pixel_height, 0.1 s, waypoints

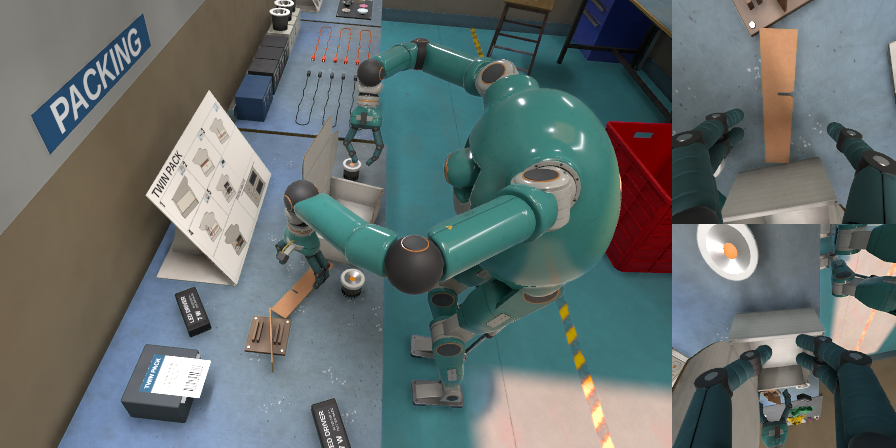R 115 765 1041, -3 90 -44, 96 -10 -27, 26, tips 0 -22 145, 12 21 147, -12 21 147. L -41 839 684, -1 100 0, -82 -1 57, 93, tips 0 57 146, 12 -52 146, -12 -53 147. Base. Camera 901, 4 70 71, 100 -5 0

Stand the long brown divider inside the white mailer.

R361158135500500500501t500500500i500500500m500500500 L301271057500498500482t500493500i500513494m500512496 B500500500
